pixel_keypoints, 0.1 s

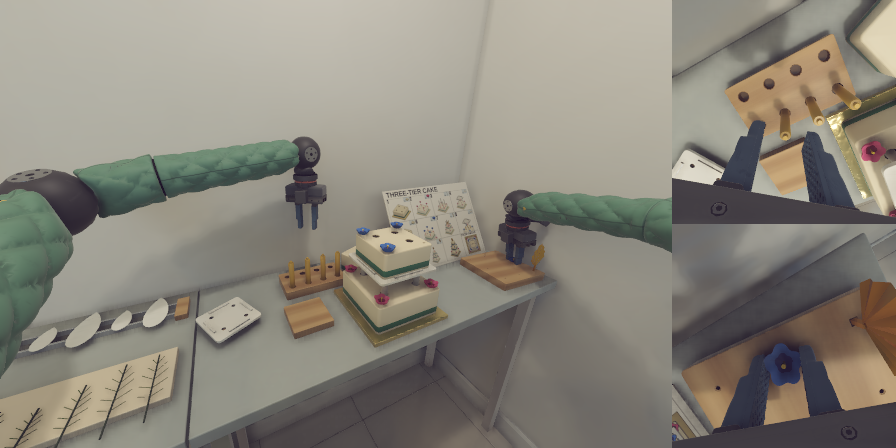R 632 123 886, 17 92 36, 14 34 -93, 27. L -86 2 754, 0 94 35, 97 9 -24, 34. Base. Head 4 20. Camera 467, 0 -94 -35

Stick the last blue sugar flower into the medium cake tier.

R680493490673536485681544496 L469441501 B500500500
